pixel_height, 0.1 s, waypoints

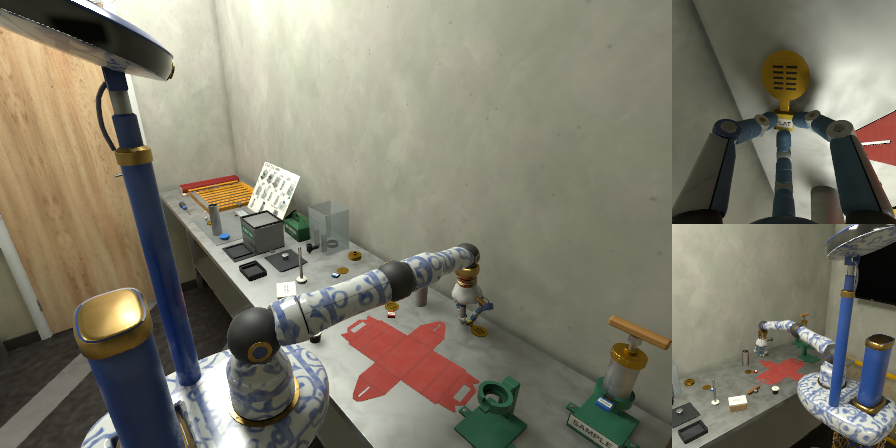R 416 768 958, 17 98 9, -98 16 10, 17, tips 0 -17 147, 15 11 147, -12 6 144. Base. Camera 789, -1 40 92, 100 2 0

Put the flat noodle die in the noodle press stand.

R466317018500500500485t500509496i488491494m508496497 B500500500
